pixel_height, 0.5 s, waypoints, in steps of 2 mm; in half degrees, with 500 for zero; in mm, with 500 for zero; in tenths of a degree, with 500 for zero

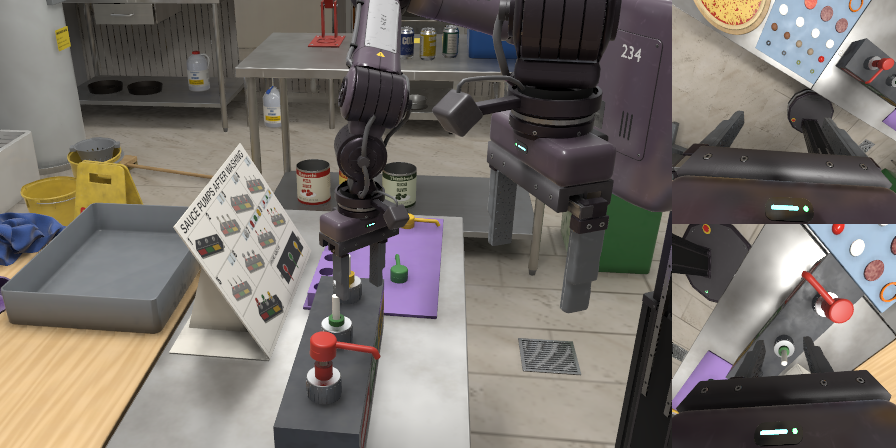R 24 550 928, -1 100 0, -79 -1 -61, 53. L 165 304 546, 0 100 0, -29 0 96, 110. Base. Camera 1601, -1 44 90, 100 2 0

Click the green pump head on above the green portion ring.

R411269489501555499500 L534261648500500500500
